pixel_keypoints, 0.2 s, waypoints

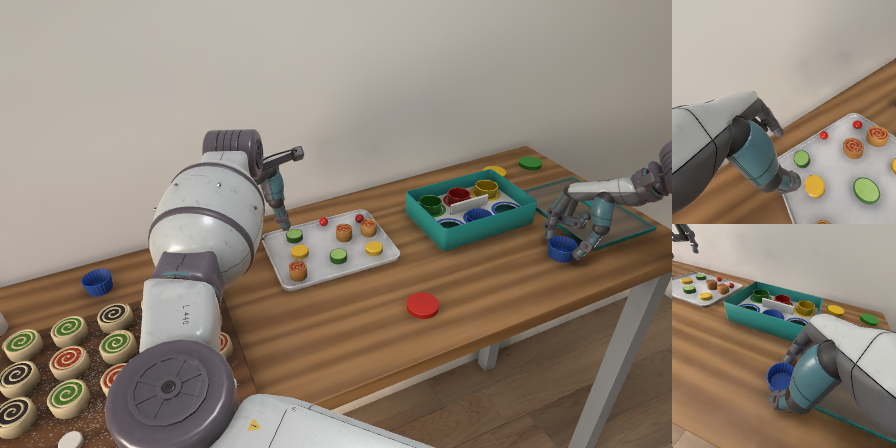R 466 34 1018, -32 86 38, -46 -50 74, 32, tips 21 21 153, 21 93 155, 9 54 85. L -114 -34 1044, 25 71 66, 20 63 -76, 46, tips 21 -12 154, 21 -103 155, 9 -54 92. Camera 676, -5 -81 -58

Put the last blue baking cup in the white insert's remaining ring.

R757445500733530506719516495t501505499i501495499m500500501 L389418483417500485410470489t500500500i500500500m500500499
